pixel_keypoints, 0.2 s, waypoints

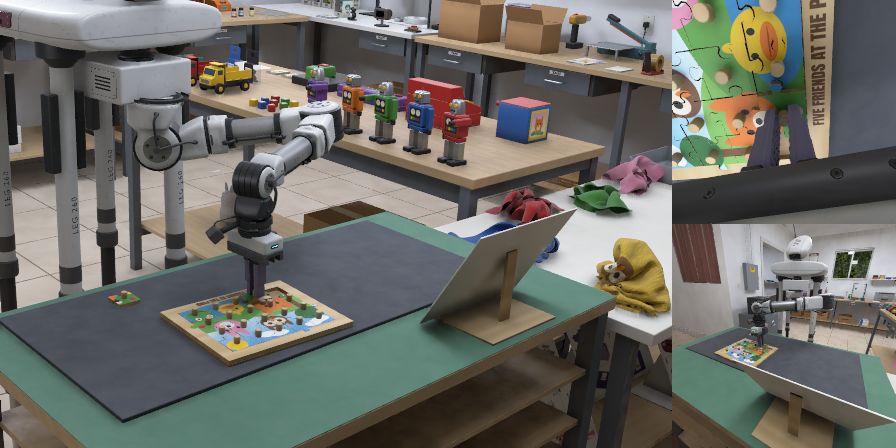R -156 129 1758, -1 94 35, -72 -25 65, 10. Base. Camera 750, 5 -94 -33

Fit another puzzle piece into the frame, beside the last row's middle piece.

R418515501426605499413595504 B500500500
